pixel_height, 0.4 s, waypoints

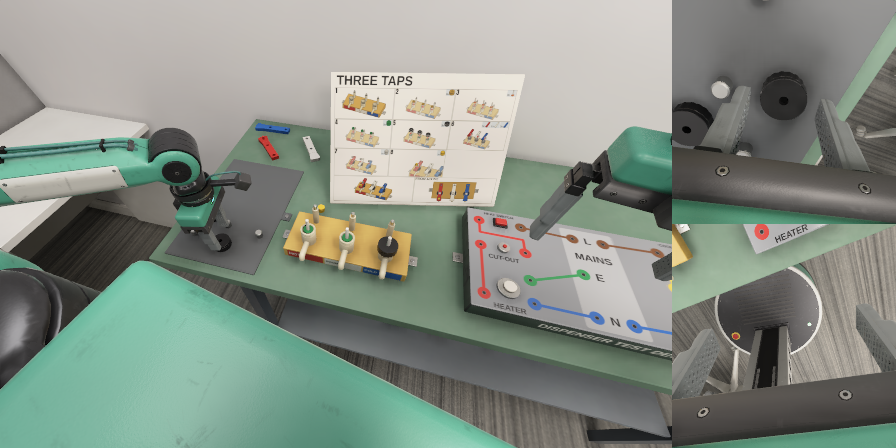R 287 255 168, 0 100 0, 90 0 -43, 110. L -257 500 362, 1 100 -1, -3 0 -100, 53. Base. Head 25 52. Camera 543, 0 79 61, 100 0 0

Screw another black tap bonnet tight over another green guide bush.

R600245288500500500500 L216233041500496501500 B500500500
